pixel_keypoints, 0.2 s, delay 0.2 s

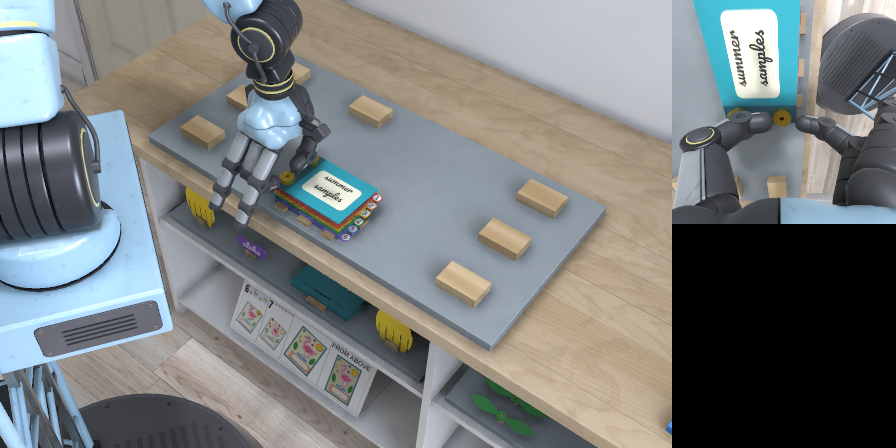R -82 -77 1324, 5 70 71, -70 54 -48, 28, tips 0 -27 158, 30 121 160, 0 24 160, -30 120 161. Camera 973, 0 -69 -72

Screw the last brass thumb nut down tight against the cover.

R441343499450416502448442496t500500500i500504496m500501500r500503497
